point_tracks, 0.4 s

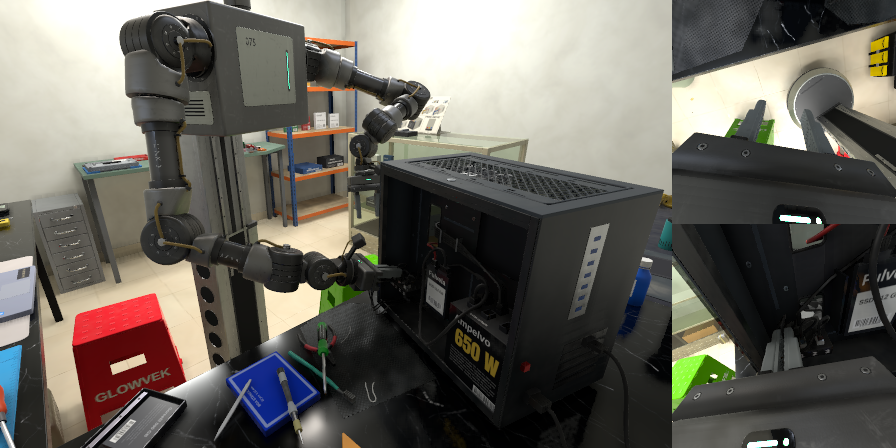R 146 117 856, 90 7 43, 39 31 -87, 4. L 102 -32 1094, 8 99 13, -97 11 -20, 50. Base. Camera 1321, -2 -93 -36
0: (351.2, 269.8, 0.804)
1: (391.4, 268.5, 0.866)
2: (396.6, 272.7, 0.846)
10: (364.7, 174.5, 1.079)
11: (356.7, 213.8, 1.087)
12: (377.9, 211.7, 1.101)
base: (0.000, 0.000, 0.000)

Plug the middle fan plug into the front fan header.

0: (351.0, 270.9, 0.805)
1: (391.4, 270.2, 0.866)
2: (395.7, 273.8, 0.849)
10: (365.4, 174.7, 1.078)
11: (357.3, 214.0, 1.087)
12: (378.5, 211.9, 1.101)
